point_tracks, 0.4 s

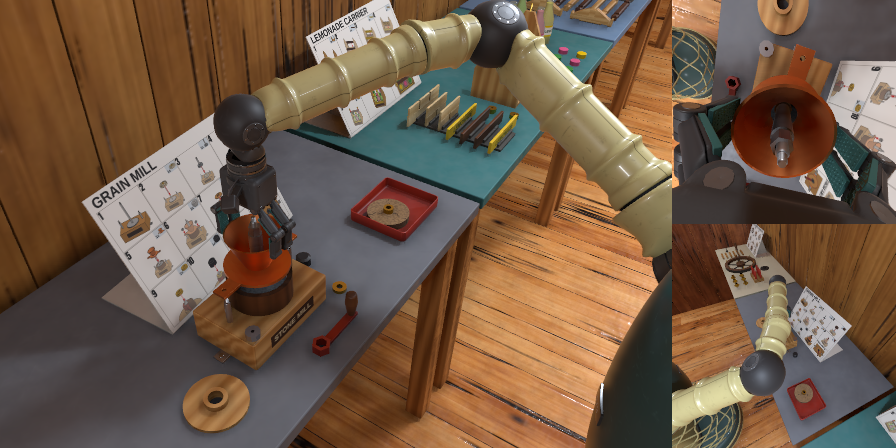R -144 24 1070, 0 77 63, -83 -36 44, 107. Base. Camera 903, 0 -77 -63
0: (247.7, 180.9, 0.994)
1: (282.0, 250.0, 1.042)
2: (226.8, 223.5, 1.098)
base: (0.000, 0.000, 0.000)

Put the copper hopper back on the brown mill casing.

0: (249.0, 186.6, 1.000)
1: (280.8, 254.0, 1.051)
2: (230.1, 229.4, 1.102)
